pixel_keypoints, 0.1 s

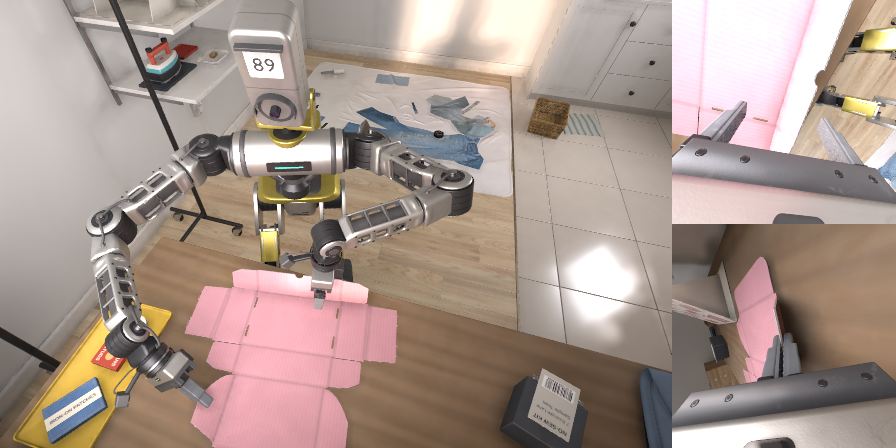R -279 377 749, 66 72 22, -66 42 62, 2. L -39 151 872, -11 59 80, 7 -80 60, 99. Base. Camera 850, 0 -65 -76

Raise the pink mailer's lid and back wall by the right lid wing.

R326709501370762503368762498 L489562530488569522481625532 B500500500
